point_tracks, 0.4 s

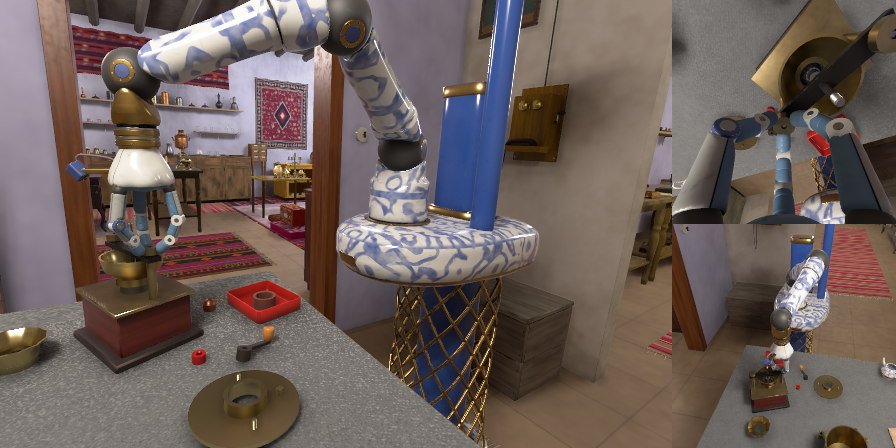R -298 32 565, -2 98 21, 39 -19 90, 19, tips 0 -17 146, 15 8 145, -16 9 147. Base. Camera 1140, 4 -98 -22
0: (140.0, 167.0, 0.540)
1: (136.5, 246.4, 0.547)
2: (157.7, 240.6, 0.582)
3: (0.000, -0.017, 0.146)
4: (0.015, 0.008, 0.145)
5: (-0.016, 0.009, 0.147)
base: (0.000, 0.000, 0.000)

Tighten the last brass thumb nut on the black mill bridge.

0: (141.0, 167.7, 0.540)
1: (139.7, 244.4, 0.562)
2: (156.5, 243.4, 0.570)
3: (0.000, -0.004, 0.140)
4: (-0.001, 0.002, 0.137)
5: (0.000, -0.003, 0.138)
